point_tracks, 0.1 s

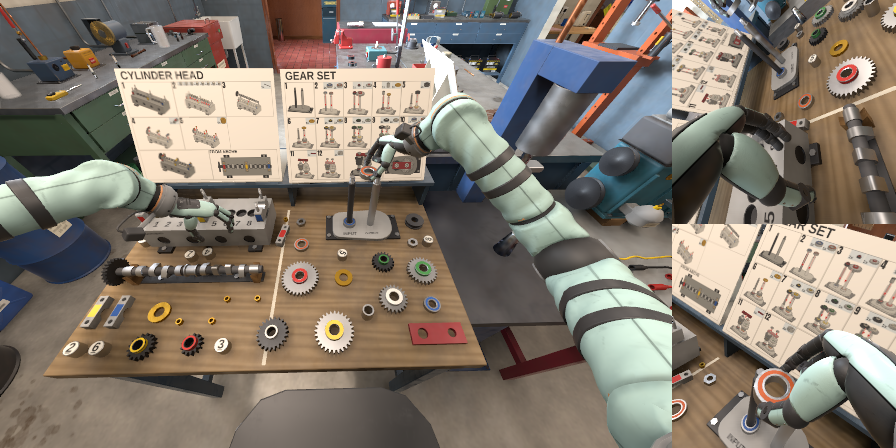R 79 -126 529, -50 66 57, -22 -73 65, 24, tips 13 14 104, 12 63 105, 5 38 53. L -289 21 536, -1 66 75, -86 38 -34, 52, tips 12 -7 105, 20 -72 105, 6 -71 105. Base. Head -1 41. Camera 549, 0 -66 -75
0: (402.6, 123.4, 0.461)
1: (371.6, 175.0, 0.515)
2: (365.7, 164.3, 0.543)
3: (0.013, 0.014, 0.104)
4: (0.012, 0.063, 0.105)
5: (0.005, 0.038, 0.053)
10: (190.1, 194.0, 0.445)
11: (198.3, 238.0, 0.524)
12: (229.5, 226.1, 0.548)
13: (0.012, -0.007, 0.105)
14: (0.020, -0.072, 0.105)
15: (0.006, -0.071, 0.105)
base: (0.000, 0.000, 0.000)
head: (-0.022, 0.720)

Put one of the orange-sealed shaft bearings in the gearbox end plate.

0: (411.4, 123.4, 0.480)
1: (379.3, 171.1, 0.540)
2: (375.4, 164.3, 0.559)
3: (0.014, 0.034, 0.100)
4: (0.015, 0.043, 0.100)
10: (190.0, 194.0, 0.445)
11: (198.3, 238.0, 0.523)
12: (229.5, 226.1, 0.548)
